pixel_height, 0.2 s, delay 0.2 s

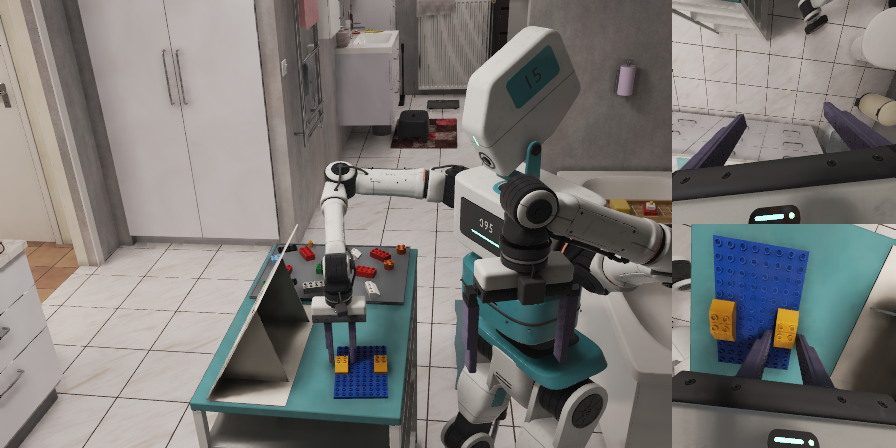R -41 992 1280, 0 100 0, -100 0 5, 41. L 238 617 775, 0 100 0, 99 0 10, 128. Base. Camera 1016, -2 44 90, 100 6 0

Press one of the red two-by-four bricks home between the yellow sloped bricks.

R340344046500498499500 L515356399 B500500500
